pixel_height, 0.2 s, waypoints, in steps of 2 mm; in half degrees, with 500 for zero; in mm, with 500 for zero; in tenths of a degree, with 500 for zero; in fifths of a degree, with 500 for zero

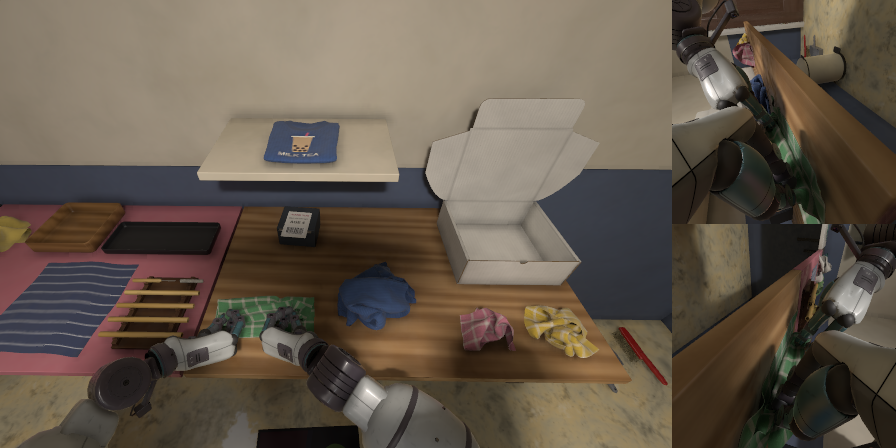R -117 690 394, -1 46 89, -100 0 -1, 0, tips 20 51 153, 30 65 155, 6 59 154. L -266 687 385, -1 45 89, -100 -2 0, 0, tips 20 -45 154, 30 -62 155, 6 -60 154. Base. Head 0 43. Camera 1504, 0 68 73, 100 0 0

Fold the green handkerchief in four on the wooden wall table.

R289313408499500500501t503513495i499487495m501497498 L229316409t503483495i499511496m500503498 E499500
